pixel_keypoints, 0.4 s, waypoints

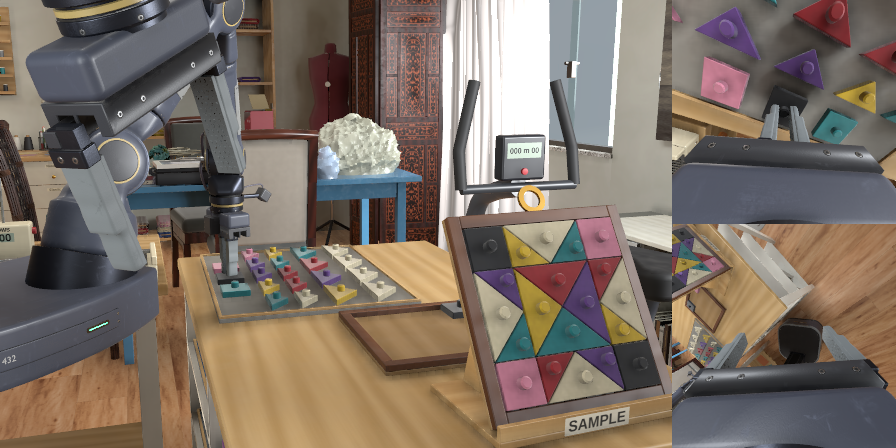R -103 -17 470, 20 84 51, -41 54 -74, 110. L -218 91 1444, 1 98 19, 55 16 -82, 14. Base. Camera 1197, -1 -98 -19

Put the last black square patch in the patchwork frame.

R282197500395393500284544500 L391469498396557500391553496 B500500500
